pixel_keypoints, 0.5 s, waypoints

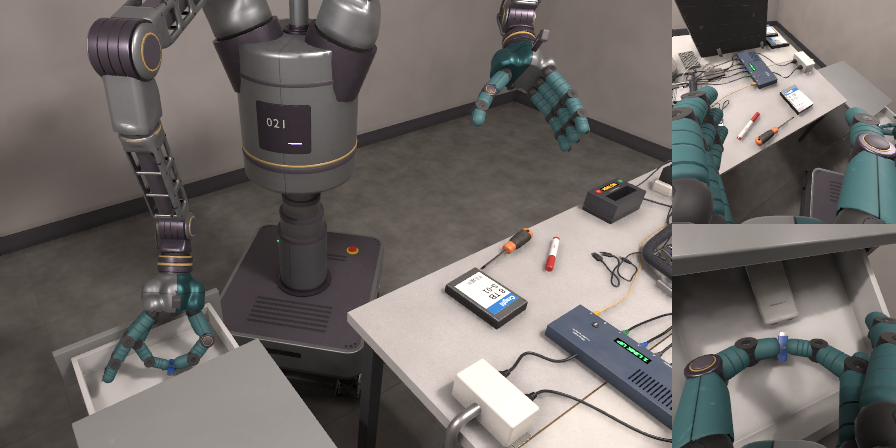R -403 351 1272, -3 100 -4, -94 -5 -35, 8, tips 0 -21 209, 37 136 227, 0 15 211, -37 136 227. L 446 -232 1225, -9 89 -44, -98 -15 -10, 202, tips 0 120 232, 37 -117 234, 0 -117 234, -37 -117 234. Camera 1052, 1 -82 -57

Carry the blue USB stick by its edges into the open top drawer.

R336642502340716502331717504t500503498i500502499m500496498r500502499 L684292500i500500500m500500500r500500500
